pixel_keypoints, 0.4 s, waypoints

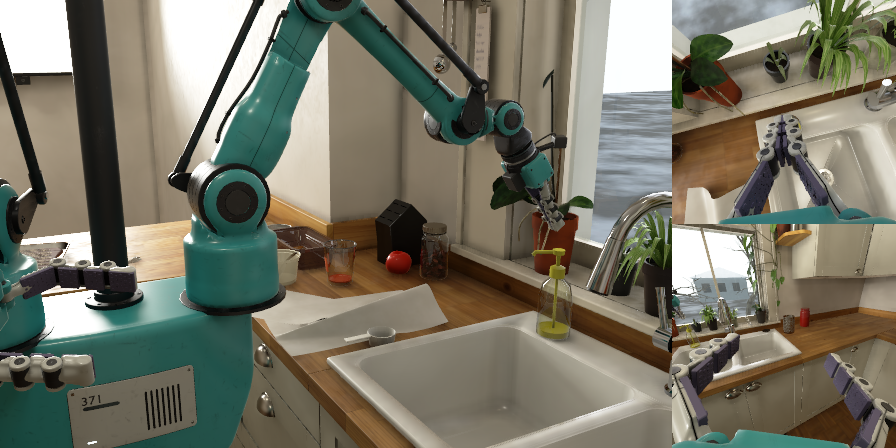R -192 84 563, 100 5 4, 1 48 -88, 116. L 438 -6 1292, 53 74 41, 39 22 -89, 0. Camera 1496, -1 -97 -24

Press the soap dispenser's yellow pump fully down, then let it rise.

R147633501303579500257721500 L697450512
